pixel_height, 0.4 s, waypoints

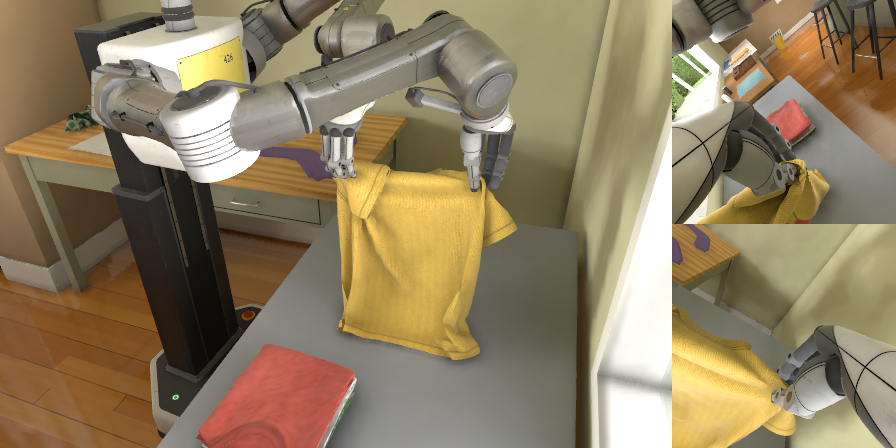R 208 391 746, 0 100 0, 52 0 86, 0, tips 17 43 134, 25 58 136, 7 60 136, -11 52 132. L -13 404 845, 0 100 0, 43 0 90, 0, tips 18 -44 132, 24 -61 134, 6 -61 134, -11 -58 132. Base. Camera 700, -3 53 85, 100 5 0

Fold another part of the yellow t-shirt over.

R484191260500498499499t501513496i497492497m499493497r500501500 L357179246501500500499t500492497i499505498m500502499r500500500 B500500500
